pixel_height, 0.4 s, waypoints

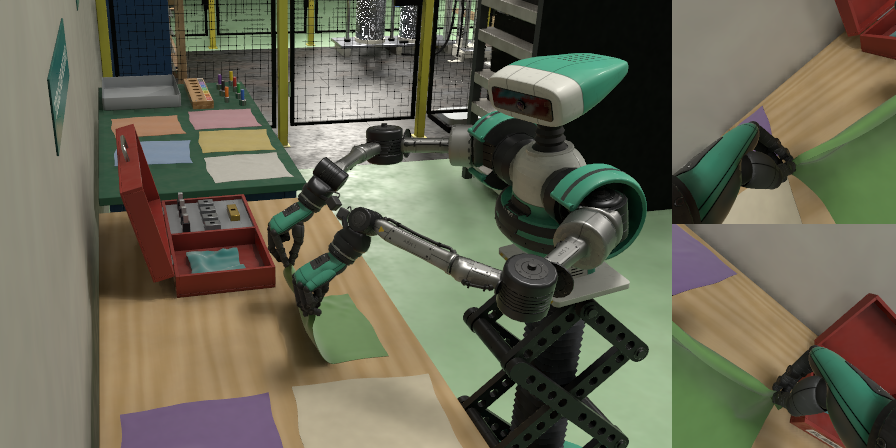R -94 820 1617, 0 100 0, -97 0 -26, 0, tips 15 36 126, 23 48 125, 6 48 125, -10 43 56, -22 42 51. L -31 821 1396, 0 100 0, 97 -1 25, 0, tips 21 -44 124, 22 -56 127, 5 -35 117, -10 -43 56, -22 -42 51. Base. Camera 951, 1 41 91, 100 -2 0

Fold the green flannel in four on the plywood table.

R283261128500500501501t504536483i496484493m499486491r500500500l500500500 L307312127500500501500t499472485i498521491m500501500r500500500l501501501 B500500500
